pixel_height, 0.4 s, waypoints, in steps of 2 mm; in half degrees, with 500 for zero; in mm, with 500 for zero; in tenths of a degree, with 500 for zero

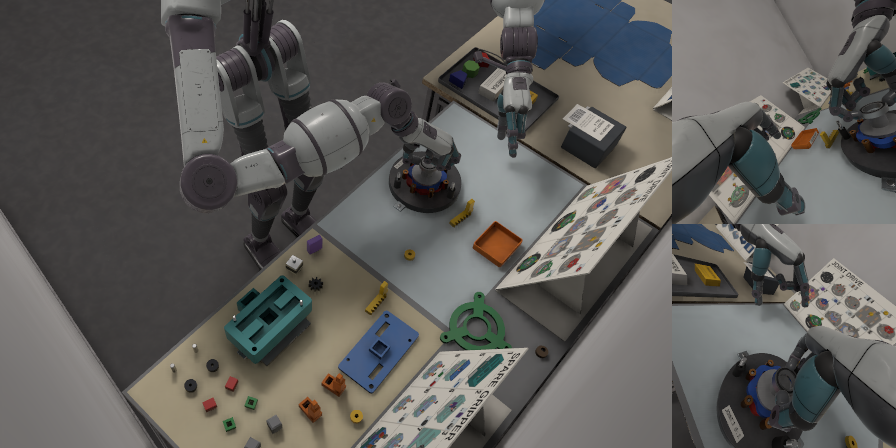R 272 1323 1064, 2 100 0, 98 -2 -21, 24, tips 25 28 134, 25 88 135, 9 55 79. L 470 1281 1115, -1 87 -50, 1 50 87, 73, tips 21 6 153, 21 -122 154, 9 -54 93. Base. Camera 2249, 2 83 56, 100 -3 0

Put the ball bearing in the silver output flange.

R427167460500500500485t501520492i503480492m500500500 L506140484500500500501t500500500m500500499 B500500500
